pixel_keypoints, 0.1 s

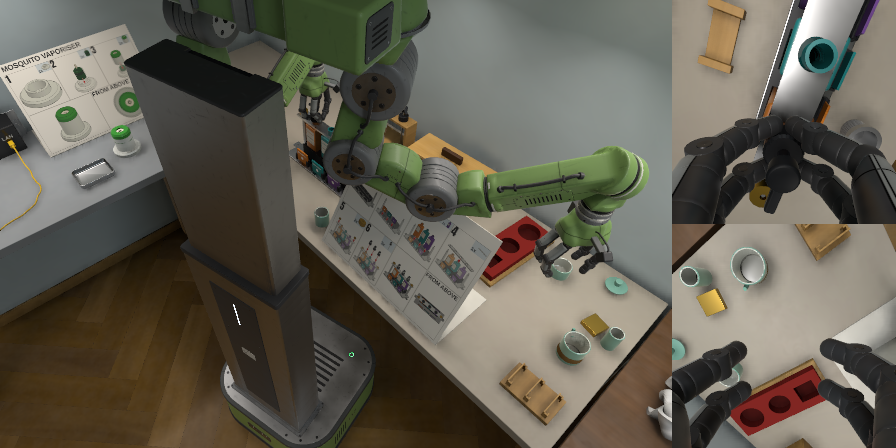R 469 81 995, 1 66 75, -99 8 -6, 56, tips 18 -36 146, 18 36 147, -18 36 147, -18 -36 146. L -61 -329 1466, 1 66 75, -52 64 -57, 1, tips 19 8 146, 18 -9 147, -18 -13 146, -18 13 146. Base. Camera 1039, -1 -66 -75

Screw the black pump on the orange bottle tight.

R746500500743554500706559500t500500500i500500500m500500500r500499500 L478286499477338502480336497t500495498i500510496m500508497r500491497 B500500500
